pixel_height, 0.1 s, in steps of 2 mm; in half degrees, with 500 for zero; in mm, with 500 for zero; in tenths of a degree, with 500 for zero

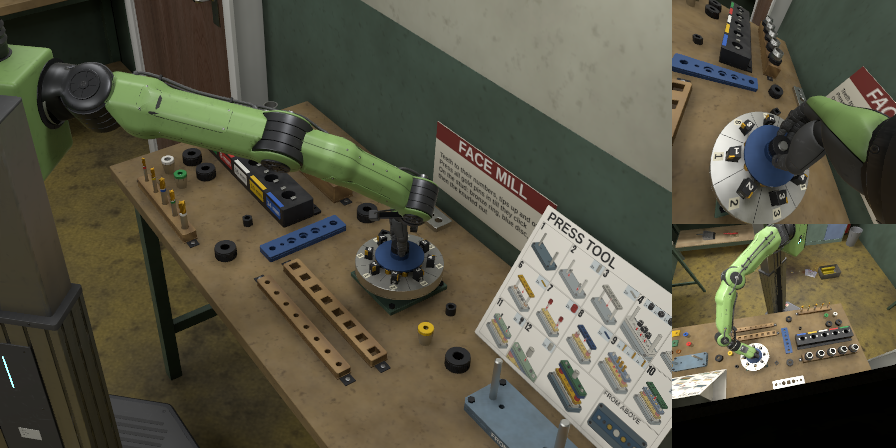R 126 1153 1384, 0 100 0, -4 0 100, 29, tips 15 26 124, 24 70 126, 6 70 125, -10 43 56. Base. Camera 2063, 0 62 78, 100 1 0

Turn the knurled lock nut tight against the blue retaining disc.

R400244455500517508485t504536484i497479493m499479492r500500500
